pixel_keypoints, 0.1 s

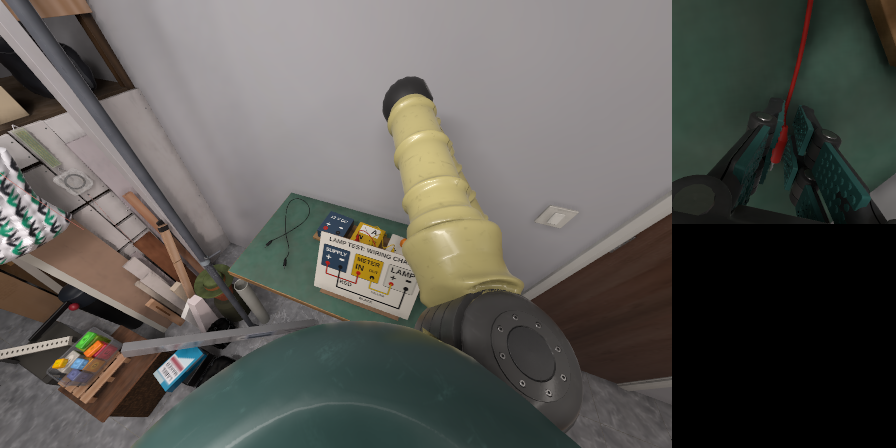R 460 165 913, -3 49 87, -14 -87 48, 12. Base. Head -34 49. Camera 815, 0 -66 -75

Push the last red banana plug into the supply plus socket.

R625542503611562506609556499 B500500500 E501500
